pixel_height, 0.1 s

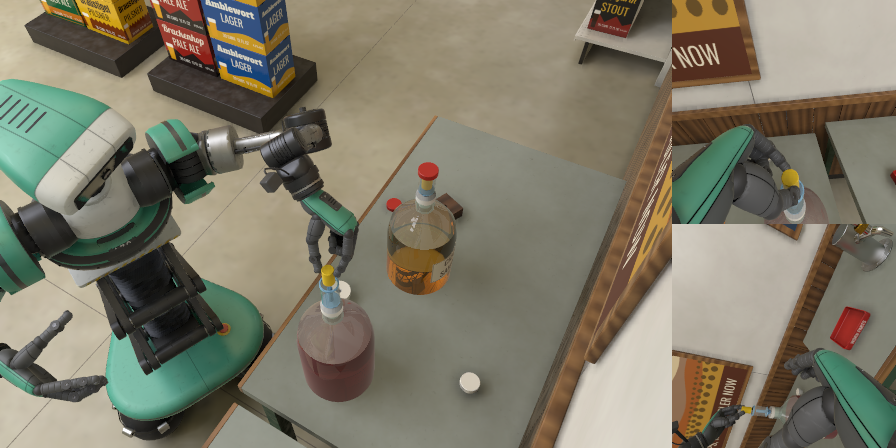R -461 828 409, 87 -17 46, 49 34 -80, 96, tips 15 -12 123, 21 106 124, 4 106 125, -13 107 122, -28 104 102. L -56 836 556, -14 86 -49, -96 0 29, 10, tips 16 -27 125, 16 -61 126, 6 -44 68, -10 -41 61, -21 -41 55. Base. Camera 1252, -4 79 62, 100 5 0

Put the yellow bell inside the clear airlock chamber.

L329270407500500500490t501494499i501506498m500500500r500500500l500500500 B500500500
